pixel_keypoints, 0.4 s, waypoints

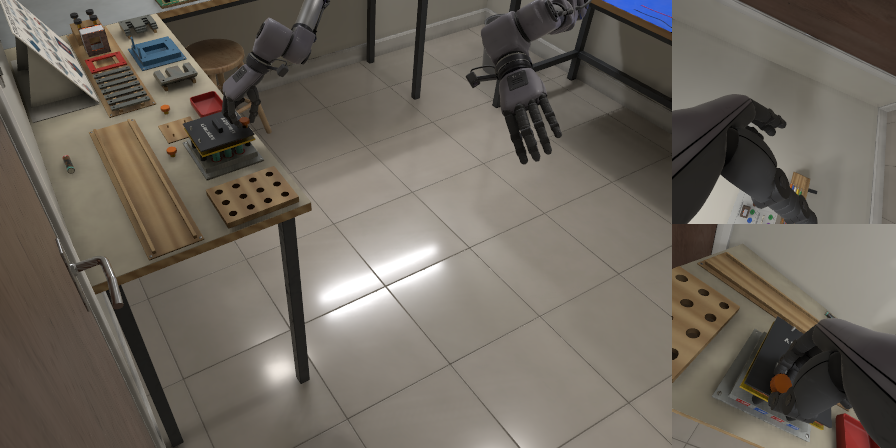R -234 -267 1569, 3 73 68, -90 32 -29, 19, tips 15 30 124, 22 64 126, 5 64 126, -12 43 56, -28 40 51. L 348 -136 1093, 41 90 17, 33 -32 89, 96, tips 15 12 123, 26 -105 124, 5 -106 125, -16 -106 122, -40 -102 103. Base. Camera 1778, -2 -73 -69

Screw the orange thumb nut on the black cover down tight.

R402282500413346494404342506t501509498i500494498m500496498r500500500l500499500 L668292500 B500500500
